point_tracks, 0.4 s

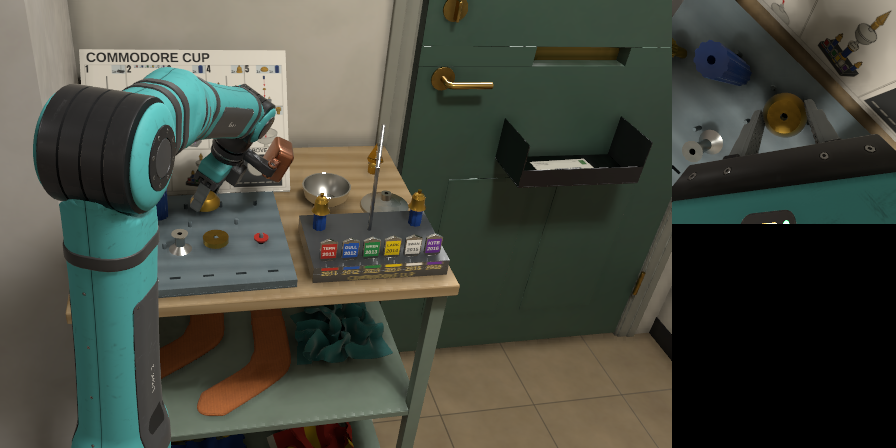R -261 -54 1381, -45 64 62, 36 -51 78, 54. Camera 1590, 8 -82 -57
0: (225.5, 153.3, 1.306)
1: (194.5, 204.6, 1.352)
2: (213.2, 187.1, 1.410)

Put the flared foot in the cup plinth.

0: (260.6, 110.2, 1.242)
1: (228.1, 164.2, 1.292)
2: (244.1, 149.8, 1.342)
